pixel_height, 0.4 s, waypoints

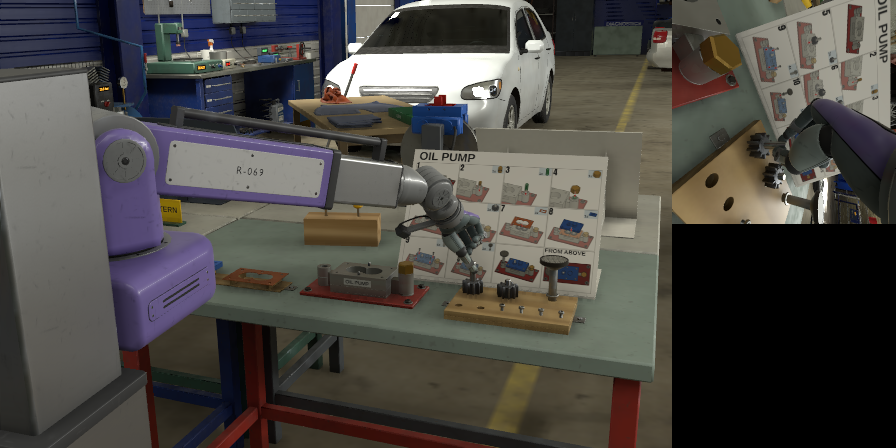R 259 486 1423, 47 88 -7, 15 0 99, 0, tips 15 39 122, 16 61 122, 6 36 84, -8 30 75, -17 31 66. Base. Camera 563, -1 27 96, 100 3 0

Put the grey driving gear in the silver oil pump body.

R456244116499485501501t501517493i502486496m500498494r500498494l501499493 B500500500
